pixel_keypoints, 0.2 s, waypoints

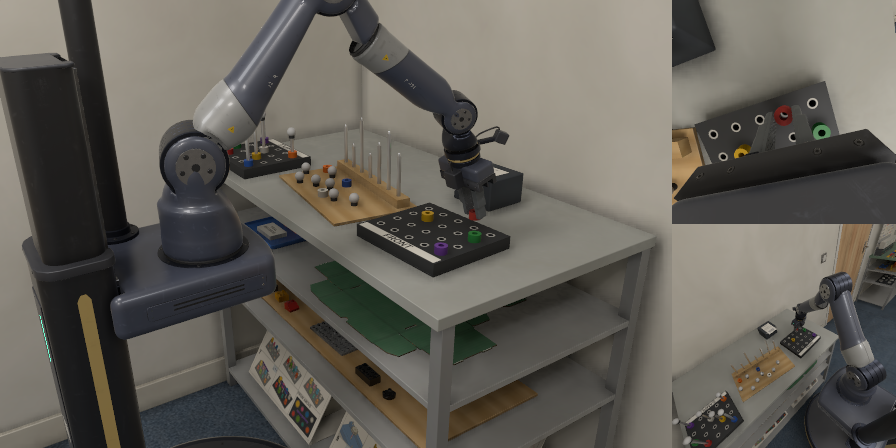R 286 -29 1295, 28 81 52, 54 32 -78, 25. Base. Camera 556, -2 -92 -39

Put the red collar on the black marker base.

R626411504630482501642489507 B500500500
